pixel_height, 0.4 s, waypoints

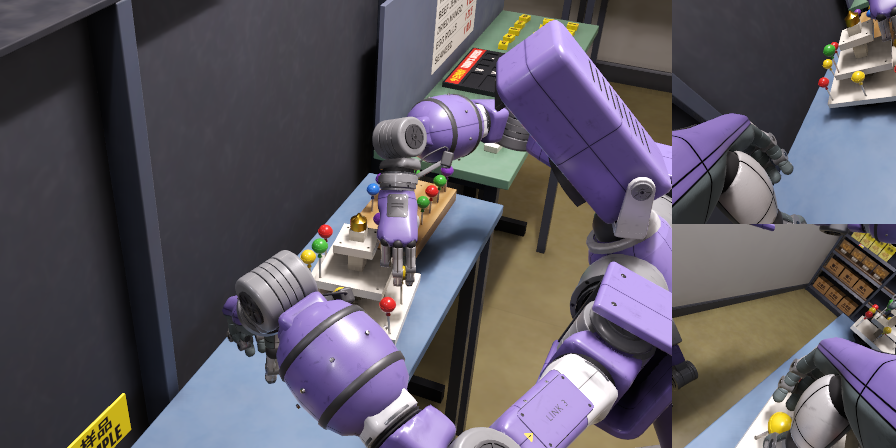R 128 851 1140, 5 100 1, -11 1 -99, 32, tips 15 24 125, 24 70 126, 6 71 126, -10 40 65. L -84 764 824, 0 100 0, 40 0 -91, 42, tips 15 -18 124, 24 -75 126, 6 -75 126, -10 -41 66. Camera 980, 1 55 83, 100 -2 0

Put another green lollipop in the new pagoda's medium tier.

R408234164501519501501t500499500i500500500m500501500r500500500 L262358216500500500501t500500500i500500500m500500500r500500500
